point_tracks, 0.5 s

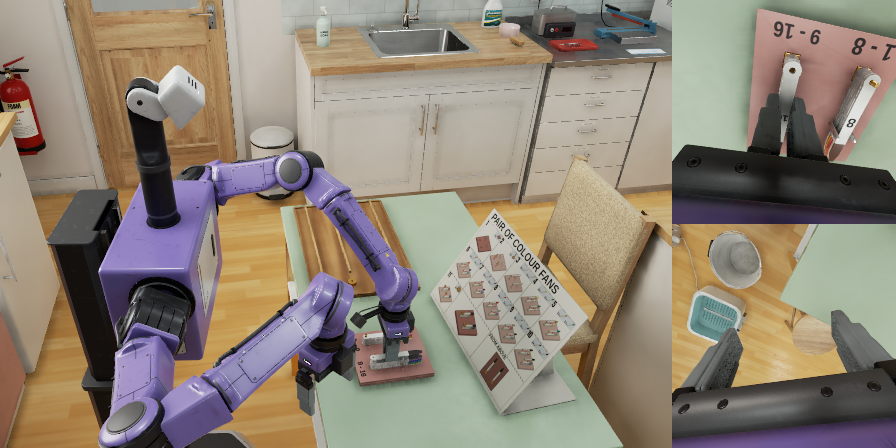R -16 296 1093, -1 83 56, 66 -42 62, 94. L 127 302 1427, -1 83 56, -18 -55 81, 13. Base. Camera 1910, 1 -83 -56
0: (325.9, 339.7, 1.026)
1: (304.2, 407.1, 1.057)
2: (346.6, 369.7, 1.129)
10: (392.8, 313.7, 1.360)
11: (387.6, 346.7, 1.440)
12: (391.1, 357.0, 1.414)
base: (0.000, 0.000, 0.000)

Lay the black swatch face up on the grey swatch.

0: (325.8, 339.1, 1.026)
1: (304.0, 406.6, 1.058)
2: (346.5, 369.2, 1.129)
10: (392.6, 317.0, 1.367)
11: (386.8, 347.4, 1.453)
12: (391.9, 362.3, 1.414)
